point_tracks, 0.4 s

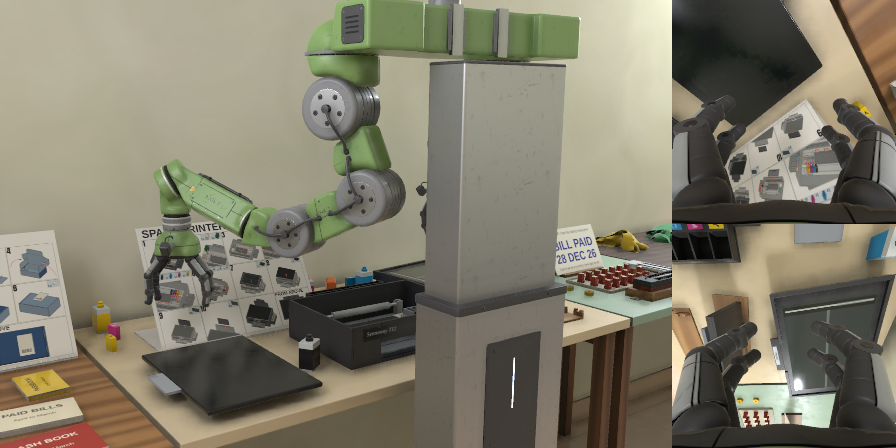R 296 23 2020, 0 98 17, -56 -14 82, 59, tips 18 -37 146, 18 37 146, -18 36 146, -18 -37 147. L -336 158 1557, 0 99 17, -99 -2 13, 109, tips 18 63 147, 18 -63 147, -18 -56 147, -18 56 147. Base. Camera 567, 0 -99 -17
0: (442.1, 188.4, 1.999)
1: (450.6, 233.2, 1.988)
2: (431.5, 228.9, 2.052)
3: (0.018, -0.037, 0.146)
4: (0.018, 0.037, 0.146)
5: (-0.018, 0.036, 0.146)
6: (-0.018, -0.037, 0.147)
10: (176.7, 241.7, 1.536)
11: (150.1, 295.3, 1.565)
12: (208.0, 297.3, 1.549)
13: (0.018, 0.063, 0.147)
14: (0.018, -0.063, 0.147)
15: (-0.018, -0.056, 0.147)
16: (-0.018, 0.056, 0.147)
base: (0.000, 0.000, 0.000)

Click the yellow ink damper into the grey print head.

0: (441.9, 188.5, 2.000)
1: (450.6, 233.3, 1.988)
2: (431.4, 229.0, 2.052)
4: (0.018, 0.038, 0.146)
5: (-0.018, 0.037, 0.146)
6: (-0.018, -0.038, 0.147)
10: (176.7, 241.7, 1.537)
11: (146.5, 295.2, 1.567)
12: (211.7, 297.5, 1.548)
13: (0.018, 0.074, 0.147)
14: (0.018, -0.074, 0.147)
15: (-0.018, -0.074, 0.147)
16: (-0.018, 0.074, 0.147)
